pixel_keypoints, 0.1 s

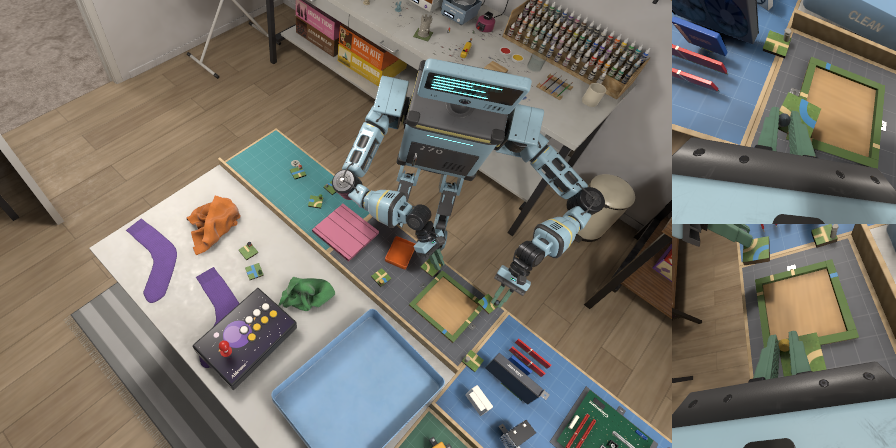R 375 147 1738, 42 82 39, -70 57 -44, 15. L 572 277 1692, -44 84 31, -80 -52 30, 15. Base. Camera 1624, 5 -56 -83

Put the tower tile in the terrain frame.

R600531507613569504609573508 L682577497662617496667621498 B500500500
